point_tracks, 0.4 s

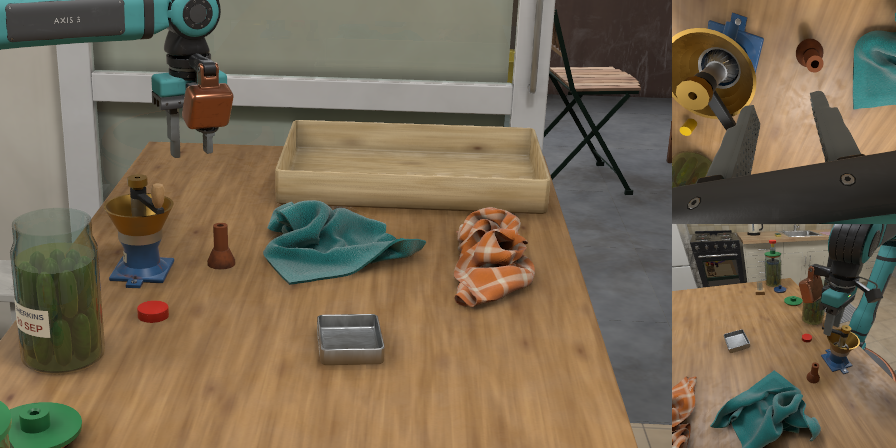R -232 -123 1799, -2 93 37, 89 -15 42, 44. Camera 767, 1 -93 -37
0: (188.3, 73.2, 1.755)
1: (171.7, 148.7, 1.786)
2: (209.5, 143.7, 1.813)

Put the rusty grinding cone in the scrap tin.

0: (216.3, 125.8, 1.799)
1: (211.6, 202.5, 1.814)
2: (225.0, 189.5, 1.872)
